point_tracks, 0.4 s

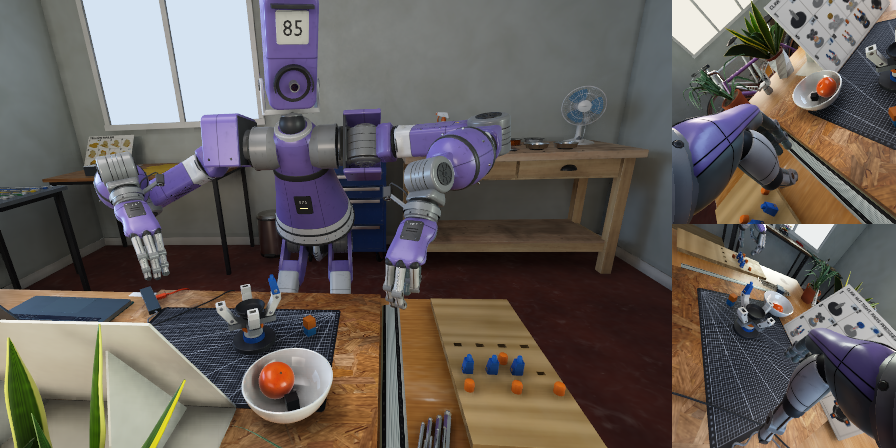R -394 84 778, 4 95 32, 63 22 -74, 96, tips 15 -12 123, 21 106 124, 4 106 125, -13 107 122. L 120 128 645, 7 94 33, 49 -32 81, 30, tips 15 -25 125, 24 -69 126, 6 -69 125, -10 -40 66. Base. Camera 479, -4 -95 -32
0: (142.5, 208.7, 0.740)
1: (147.5, 254.0, 0.821)
2: (161.2, 270.2, 0.735)
3: (0.015, -0.012, 0.123)
4: (0.021, 0.106, 0.124)
5: (0.004, 0.106, 0.125)
6: (-0.013, 0.107, 0.122)
10: (401.1, 231.6, 0.606)
11: (406.0, 287.2, 0.666)
12: (396.7, 300.3, 0.625)
13: (0.015, -0.025, 0.125)
14: (0.024, -0.069, 0.126)
15: (0.006, -0.069, 0.125)
16: (-0.010, -0.040, 0.066)
base: (0.000, 0.000, 0.000)

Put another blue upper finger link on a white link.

0: (142.4, 208.9, 0.740)
1: (147.5, 254.2, 0.821)
2: (161.2, 270.4, 0.735)
10: (459.3, 250.6, 0.588)
11: (455.6, 305.9, 0.649)
12: (455.3, 321.4, 0.605)
13: (0.014, -0.024, 0.125)
15: (0.006, -0.068, 0.126)
